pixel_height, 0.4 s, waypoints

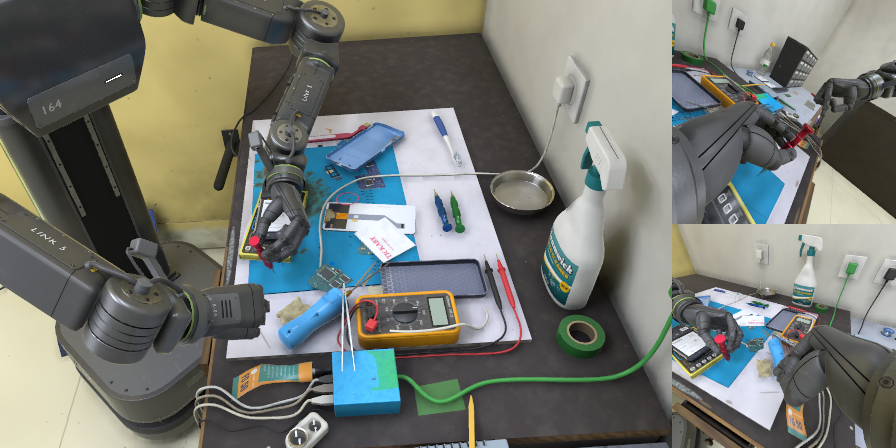R -149 594 474, -7 82 57, 99 0 13, 0, tips 18 36 68, 15 37 103, 5 36 63, -8 34 55, -18 32 50. L -140 626 599, -57 34 -75, -79 0 61, 8, tips 13 -31 104, 20 -50 105, 5 -51 105, -9 -36 47, -19 -35 43. Camera 707, -3 69 72, 100 5 0

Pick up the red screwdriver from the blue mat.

R244302114t500501500i500502500m500500500r500500500 L264255068500500501492t501489496i499507498m500504499r500500500l500500500
